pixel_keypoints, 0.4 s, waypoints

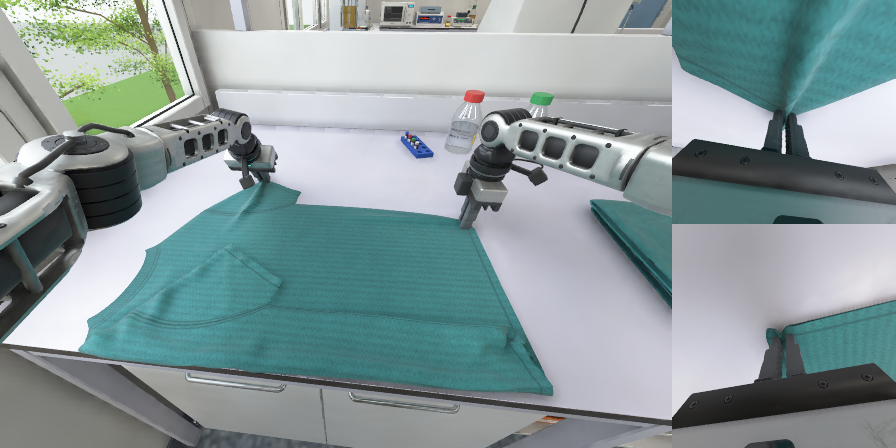R 288 -6 588, 0 75 66, -11 66 -75, 7. L -197 -126 721, 5 32 95, -100 -7 7, 7. Base. Head 6 41. Camera 397, 0 -75 -66

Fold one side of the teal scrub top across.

R647427506626492501628501509 L412394507425431505431432506
